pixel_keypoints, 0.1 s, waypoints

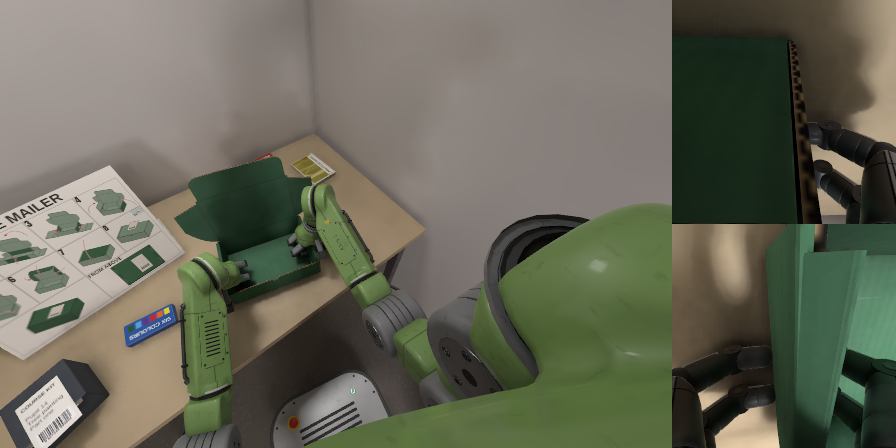R -88 81 828, -19 53 83, -91 23 -36, 14, tips 18 -15 126, 18 15 127, -18 15 127, -18 -15 127. L -308 156 764, -18 21 96, -92 32 -24, 6, tips 19 9 125, 18 -12 126, -18 -12 126, -18 9 127. Base. Camera 718, 0 -59 -81

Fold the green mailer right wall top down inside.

R477515483474535492468537498t500502499i500490495m500491493r500512493 L383578501391580502397577499t500495497i500507497m500510493r500487490 B500500500
